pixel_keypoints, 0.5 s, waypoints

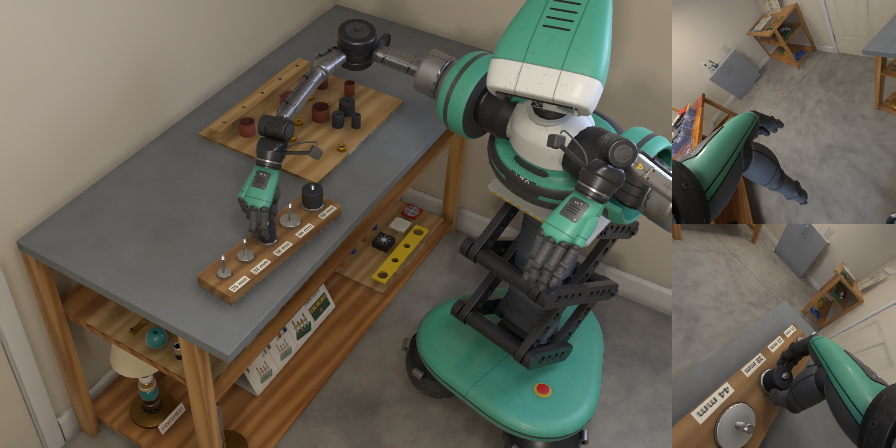R -154 6 1881, 0 75 67, -36 62 -69, 34, tips 15 21 125, 24 70 126, 6 70 125, -10 42 56, -22 42 51. L 373 64 1471, -1 74 67, 73 -46 51, 96, tips 15 12 123, 21 -106 124, 4 -106 125, -13 -107 122, -28 -104 102. Base. Camera 1337, 1 -74 -67

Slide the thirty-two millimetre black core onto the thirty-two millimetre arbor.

R429413492440463494426491489t500495500i500508500m500508500r500498508l501498506 L724476500 B500500500
